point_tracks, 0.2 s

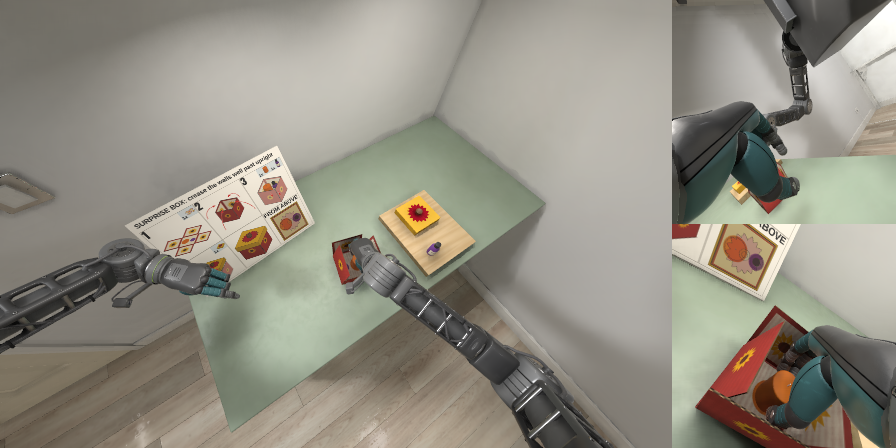R 73 116 722, 5 44 90, -29 -85 43, 44, tips 15 17 124, 24 76 126, 6 76 125, -10 42 56. L -257 169 534, 60 49 63, -77 17 61, 20, tips 15 -23 124, 15 -72 126, 6 -43 74, -10 -41 66. Base. Head 0 62. Camera 734, 0 -47 -88
0: (359.4, 246.2, 0.615)
1: (360.9, 268.4, 0.709)
2: (354.2, 250.2, 0.736)
3: (0.015, 0.017, 0.124)
4: (0.024, 0.076, 0.126)
5: (0.006, 0.076, 0.125)
6: (-0.010, 0.042, 0.056)
10: (174.2, 276.9, 0.459)
11: (223.3, 293.7, 0.546)
12: (231.3, 294.2, 0.522)
13: (0.015, -0.023, 0.124)
14: (0.015, -0.072, 0.126)
15: (0.006, -0.043, 0.074)
16: (-0.010, -0.041, 0.066)
base: (0.000, 0.000, 0.000)
head: (0.000, 1.083)

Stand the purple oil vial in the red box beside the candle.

0: (359.7, 245.4, 0.609)
1: (361.1, 267.8, 0.703)
2: (354.4, 249.5, 0.731)
4: (0.024, 0.076, 0.125)
6: (-0.010, 0.041, 0.062)
10: (174.2, 276.9, 0.459)
11: (223.3, 293.7, 0.547)
12: (231.4, 294.2, 0.522)
13: (0.015, -0.023, 0.125)
head: (0.003, 1.082)
